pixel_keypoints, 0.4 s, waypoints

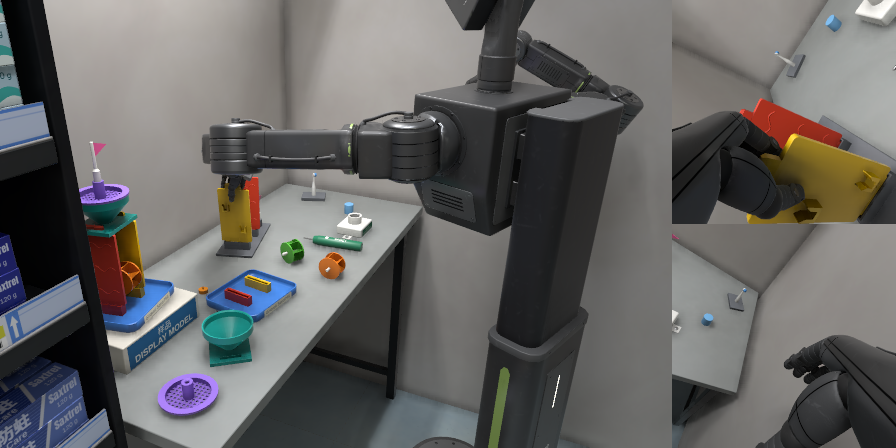R 389 -324 1540, -1 92 40, -69 -30 66, 81, tips 13 -10 103, 18 89 104, 3 90 105, -11 90 102, -24 88 86. L -268 -72 1432, -26 81 53, -32 45 -83, 3, tips 13 -29 104, 18 -45 106, 3 -44 105, -11 -41 103, -24 -43 92. Base. Camera 675, 1 -92 -40

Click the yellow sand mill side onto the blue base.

R641262500 L405392497396453499399450495t504468483i498520490m501507495r501507497l500502500 B500500500
